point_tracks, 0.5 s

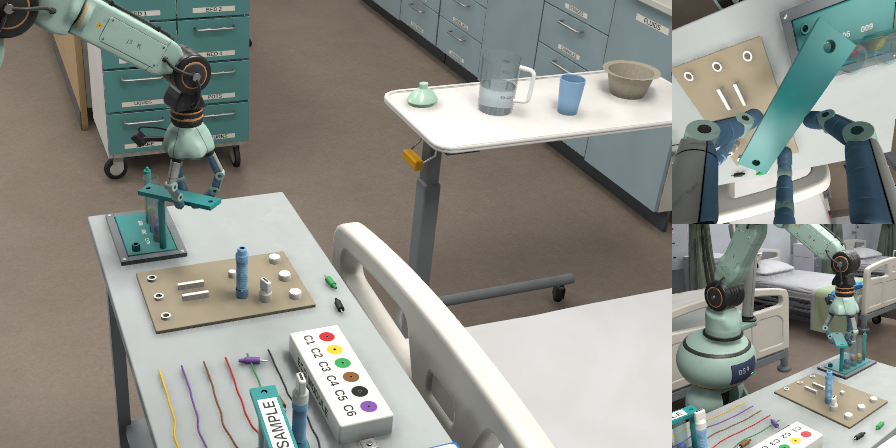R -278 -57 1815, -4 87 49, 44 -43 79, 49, tips 0 -34 147, 26 16 146, -27 17 146. Base. Camera 1018, 5 -87 -49
0: (186.9, 135.5, 1.756)
1: (178.9, 200.4, 1.788)
2: (199.1, 186.0, 1.842)
3: (0.000, -0.034, 0.147)
4: (0.026, 0.016, 0.146)
5: (-0.027, 0.017, 0.146)
base: (0.000, 0.000, 0.000)

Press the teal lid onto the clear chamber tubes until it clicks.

0: (171.5, 118.3, 1.788)
1: (162.5, 179.0, 1.831)
2: (184.8, 171.9, 1.862)
3: (0.000, -0.026, 0.145)
4: (0.023, 0.009, 0.144)
5: (-0.023, 0.010, 0.145)
